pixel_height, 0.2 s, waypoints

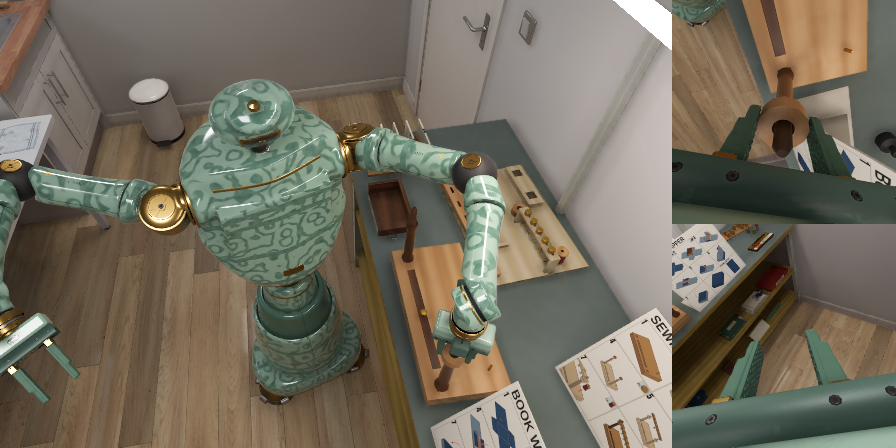R -531 780 268, 63 53 -56, -66 0 -75, 46. L 211 926 372, -2 100 -3, 94 1 -35, 49. Base. Camera 1173, -3 79 62, 100 4 0

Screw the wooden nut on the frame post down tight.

R058383393 L453352246499553497490 B500500500
